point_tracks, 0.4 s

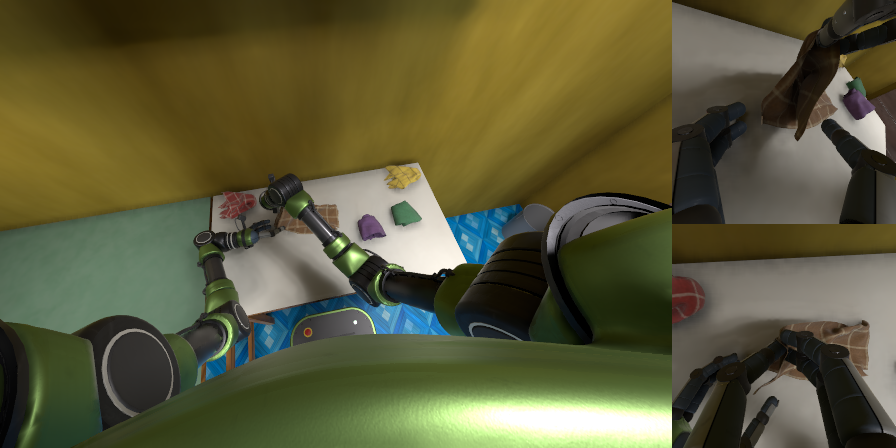R -199 -80 855, 5 0 100, 98 -21 -5, 0, tips 0 -6 146, 12 5 147, -12 4 148. L -247 10 891, 67 -32 67, 74 16 -66, 84, tips 0 51 145, 12 -50 147, -12 -50 147. Base. Head -11 63. Camera 853, 0 -45 -89
0: (272.7, 198.6, 0.735)
1: (280.5, 202.7, 0.856)
2: (285.5, 201.6, 0.855)
3: (0.000, -0.006, 0.146)
4: (0.012, 0.005, 0.147)
5: (-0.012, 0.004, 0.148)
10: (244.7, 236.5, 0.811)
11: (280.5, 227.8, 0.857)
12: (266.1, 223.5, 0.925)
13: (0.000, 0.051, 0.145)
14: (0.012, -0.050, 0.147)
15: (-0.012, -0.050, 0.147)
base: (0.000, 0.000, 0.000)
head: (-0.192, 1.098)

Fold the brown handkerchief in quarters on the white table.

0: (272.8, 198.6, 0.735)
1: (280.5, 202.7, 0.855)
2: (285.6, 201.5, 0.854)
3: (0.000, 0.008, 0.140)
4: (0.012, -0.006, 0.143)
5: (-0.012, -0.007, 0.143)
10: (254.4, 234.3, 0.818)
11: (289.4, 226.0, 0.866)
12: (274.3, 222.0, 0.934)
head: (-0.193, 1.098)
